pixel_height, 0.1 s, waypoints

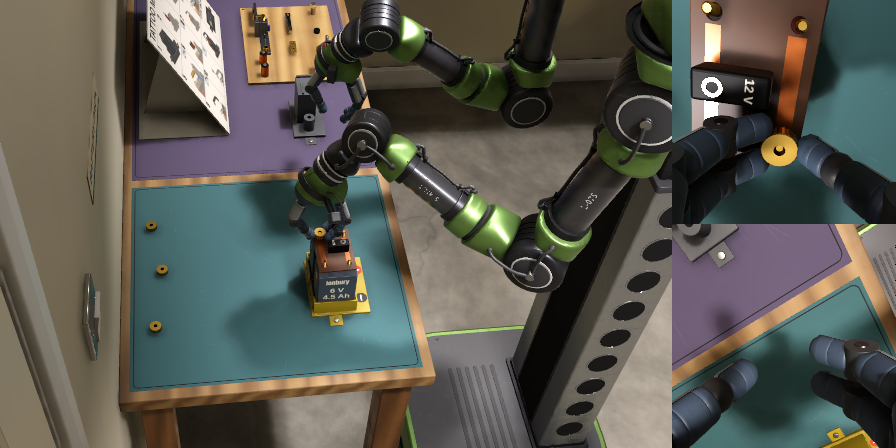R 71 1193 1363, 0 100 0, 95 0 -32, 30, tips 0 -24 146, 12 23 147, -12 23 146. L 45 1237 1082, 1 100 0, -98 1 -22, 14, tips 0 15 145, 12 -15 146, -12 -15 146. Base. Camera 1365, 5 75 66, 100 -6 0

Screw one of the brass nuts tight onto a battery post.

R334109172500501500501t500500500i500500500m500500500 L318230128500414501502t500501500i500499500m500498500 B501500500
